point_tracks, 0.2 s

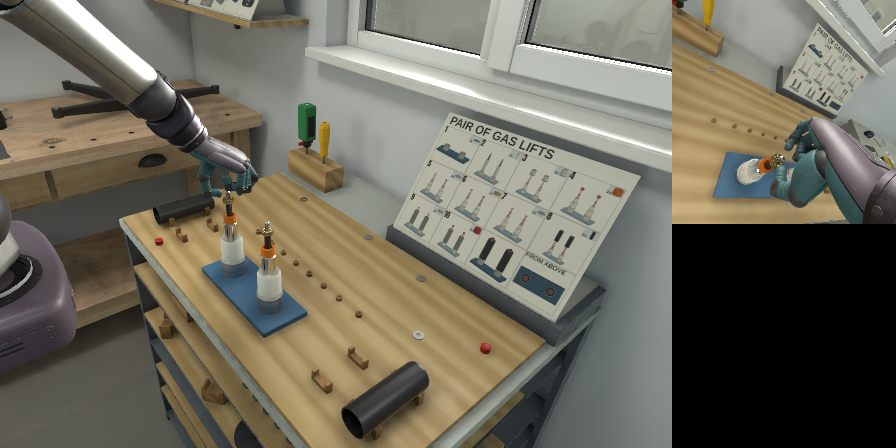R -206 -50 881, -5 85 52, 94 -13 32, 14, tips 18 27 107, 17 68 108, 6 43 74, -10 40 64, -22 39 58. Base. Camera 629, 5 -85 -52
0: (224.2, 137.9, 0.819)
1: (219.8, 197.9, 0.875)
2: (237.4, 195.9, 0.886)
3: (0.018, 0.027, 0.107)
4: (0.017, 0.068, 0.108)
5: (0.006, 0.043, 0.074)
6: (-0.010, 0.040, 0.064)
7: (-0.022, 0.039, 0.058)
base: (0.000, 0.000, 0.000)

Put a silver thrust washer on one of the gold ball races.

0: (241.2, 128.5, 0.799)
1: (235.5, 190.3, 0.857)
2: (253.5, 188.6, 0.866)
3: (0.017, 0.026, 0.107)
4: (0.017, 0.067, 0.108)
6: (-0.010, 0.040, 0.065)
7: (-0.021, 0.039, 0.058)
